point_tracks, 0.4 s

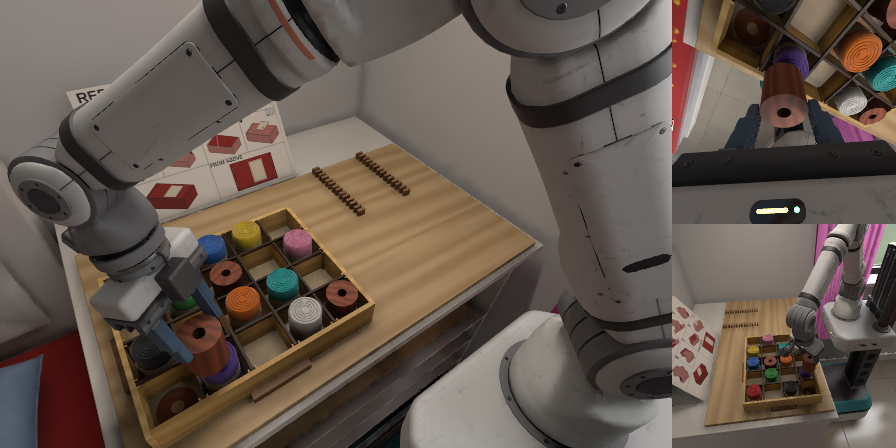R -171 130 454, 24 77 59, 30 -64 71, 53. Base. Camera 593, 5 -73 -68
0: (140.9, 259.6, 0.382)
1: (177.1, 356.0, 0.428)
2: (211.1, 305.5, 0.479)
base: (0.000, 0.000, 0.000)

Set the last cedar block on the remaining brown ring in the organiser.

0: (88.0, 295.5, 0.379)
1: (132.3, 385.3, 0.427)
2: (166.7, 338.0, 0.472)
